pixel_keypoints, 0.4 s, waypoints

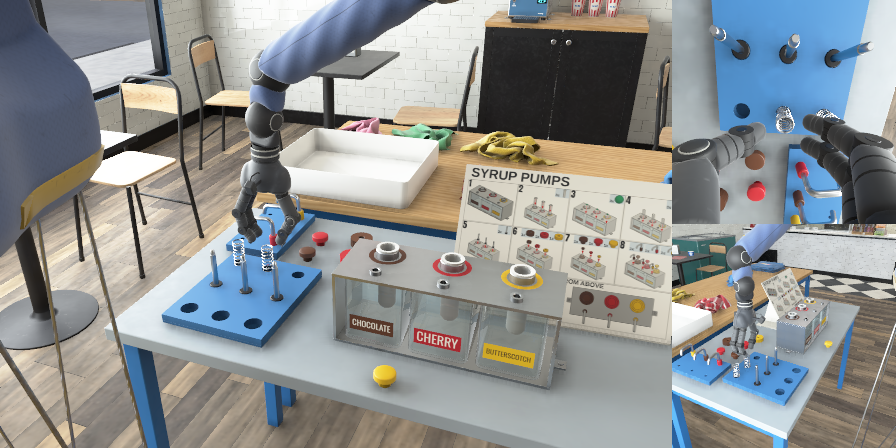R -152 22 1366, -3 89 45, -93 -19 33, 42, tips 0 -33 176, 15 31 178, -15 32 178. Base. Camera 727, -2 -90 -44

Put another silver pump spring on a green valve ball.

R431454507442530508421523506t500504500i500495500m500495500 B500500500
